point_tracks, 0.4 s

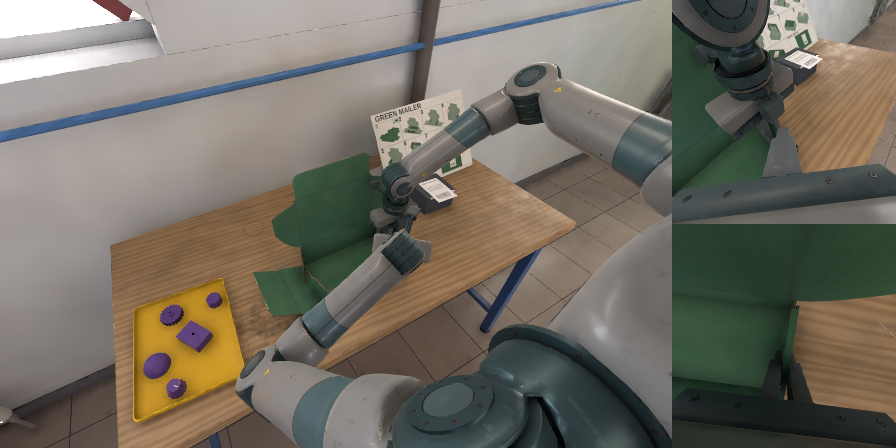R 163 75 974, 3 72 70, 88 -35 32, 10. L 181 50 876, 20 -3 98, 97 15 -20, 0. Base. Camera 762, -3 -72 -70
0: (391.8, 219.2, 0.891)
1: (384.0, 249.3, 0.970)
2: (392.0, 245.7, 0.979)
10: (400.6, 245.3, 0.759)
11: (404.3, 241.7, 0.874)
12: (397.0, 240.5, 0.878)
base: (0.000, 0.000, 0.000)

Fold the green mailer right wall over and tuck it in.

0: (391.8, 219.4, 0.890)
1: (384.2, 249.4, 0.970)
2: (392.0, 245.9, 0.979)
10: (400.2, 245.2, 0.736)
11: (404.1, 241.6, 0.852)
12: (396.4, 240.4, 0.856)
